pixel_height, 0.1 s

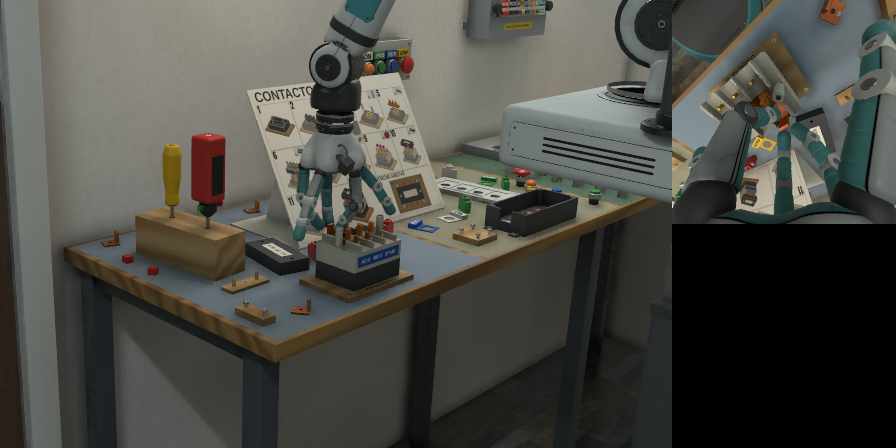R 11 448 1417, 0 100 0, -73 1 68, 20, tips 0 -19 147, 108 -35 133, 10 14 147, -10 14 146, -106 -34 135. Base. Camera 548, 1 30 95, 100 -4 0

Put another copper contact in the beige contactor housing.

R330204130500491500499t500501500i504499497m500500500r500500500l494498495 B500500500
